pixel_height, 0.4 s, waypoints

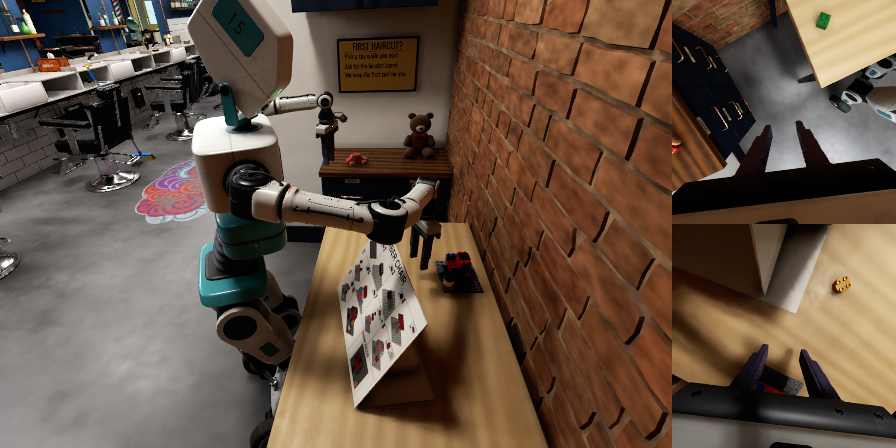R 235 727 927, -3 100 -1, -30 0 95, 58. L -59 600 1503, 0 100 0, -42 0 -91, 44. Base. Camera 819, -2 53 85, 100 5 0

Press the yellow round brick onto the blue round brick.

R385255078498450505500 B500500500
